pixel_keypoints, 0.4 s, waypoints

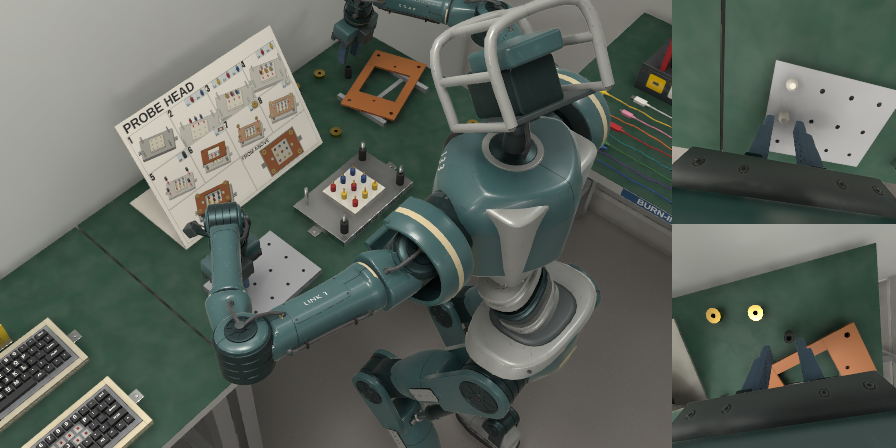R 30 -414 1964, -15 52 84, 67 -57 47, 34. L -194 124 1570, 1 63 78, 68 -58 46, 28. Base. Camera 1357, -1 -62 -78

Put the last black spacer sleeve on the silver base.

R519204513503264513518248513 L394538500410582500392604500 B500500500
